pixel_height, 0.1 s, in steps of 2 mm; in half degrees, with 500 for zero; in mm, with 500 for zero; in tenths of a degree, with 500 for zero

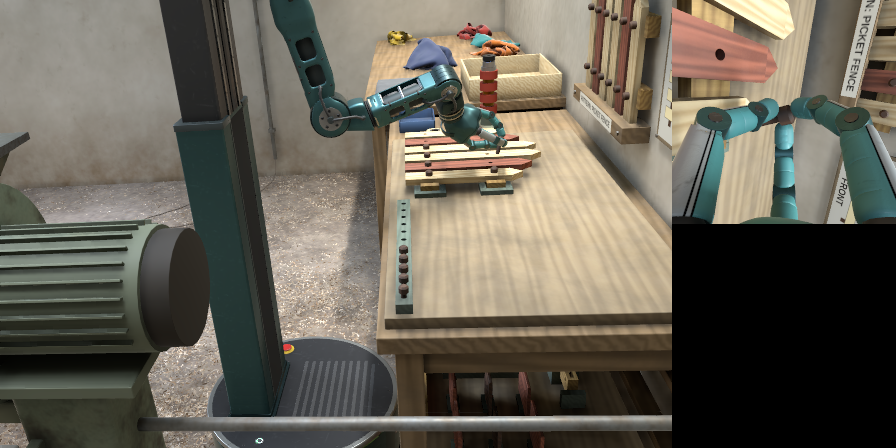R 357 504 1525, 80 53 27, 60 -70 -40, 15, tips 0 -15 153, 14 8 153, -14 8 152. Base. Camera 1401, -4 42 91, 100 9 0

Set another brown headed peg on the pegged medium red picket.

R494138446523514491485t500504498i495496498m505496498 B500500500
